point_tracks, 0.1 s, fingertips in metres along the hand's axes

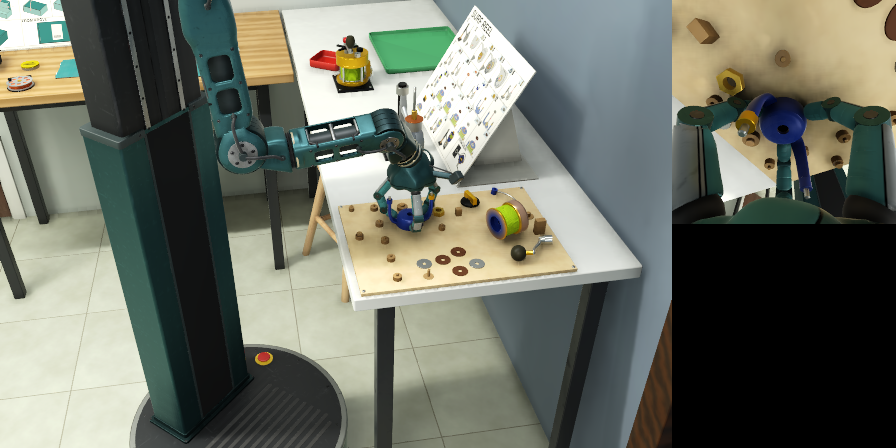R 153 -9 1512, 3 82 57, -79 37 -49, 53, tips 0 -35 144, 29 17 141, -30 17 142. Base. Camera 883, -3 -82 -57
0: (410.4, 168.8, 1.444)
1: (421.6, 212.4, 1.530)
2: (395.8, 225.4, 1.494)
3 thumb: (0.000, -0.035, 0.144)
4 index: (0.029, 0.017, 0.141)
5 middle: (-0.030, 0.017, 0.142)
base: (0.000, 0.000, 0.000)

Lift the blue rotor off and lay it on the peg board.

0: (410.5, 166.2, 1.440)
1: (422.3, 209.8, 1.528)
2: (395.3, 223.3, 1.490)
3 thumb: (0.000, -0.037, 0.148)
4 index: (0.031, 0.018, 0.145)
5 middle: (-0.032, 0.018, 0.146)
